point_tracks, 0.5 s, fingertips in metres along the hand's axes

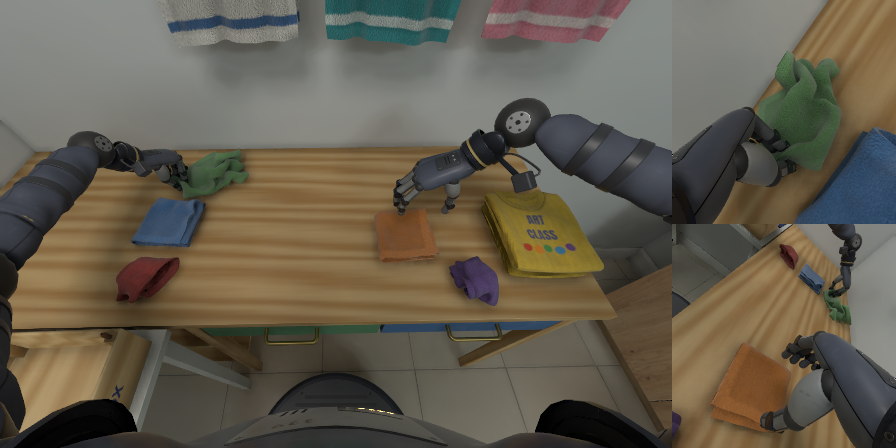R 184 -32 580, 0 58 81, -100 -2 1, 78, tips 15 0 124, 21 93 125, 4 93 125, -13 94 121, -27 92 108. L -428 -111 765, 2 56 83, -46 74 -49, 0, tips 14 -37 125, 21 -52 126, 5 -52 126, -12 -47 122, -27 -49 109. Base. Head 0 54. Camera 1355, 0 -58 -81
0: (440.2, 164.6, 0.483)
1: (445.8, 207.9, 0.580)
2: (399.3, 207.2, 0.581)
3 thumb: (0.015, 0.000, 0.124)
4 index: (0.021, 0.093, 0.125)
5 middle: (0.004, 0.093, 0.125)
6 ring: (-0.013, 0.094, 0.121)
7 little: (-0.027, 0.092, 0.108)
10: (157.0, 149.0, 0.666)
11: (178.1, 185.4, 0.760)
12: (183.5, 180.5, 0.770)
13 thumb: (0.014, -0.037, 0.125)
14 index: (0.021, -0.052, 0.126)
15 middle: (0.005, -0.052, 0.126)
16 ring: (-0.012, -0.047, 0.122)
17 little: (-0.027, -0.049, 0.109)
base: (0.000, 0.000, 0.000)
head: (0.001, 0.949)

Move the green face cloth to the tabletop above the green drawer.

0: (439.9, 164.6, 0.483)
1: (445.7, 207.9, 0.580)
2: (399.1, 207.3, 0.581)
3 thumb: (0.015, 0.001, 0.124)
5 middle: (0.004, 0.094, 0.125)
7 little: (-0.028, 0.095, 0.107)
10: (155.3, 142.1, 0.652)
11: (176.5, 180.3, 0.745)
12: (182.0, 175.5, 0.755)
13 thumb: (0.019, -0.070, 0.110)
14 index: (0.020, -0.033, 0.117)
15 middle: (0.005, -0.043, 0.121)
16 ring: (-0.012, -0.048, 0.122)
17 little: (-0.027, -0.050, 0.109)
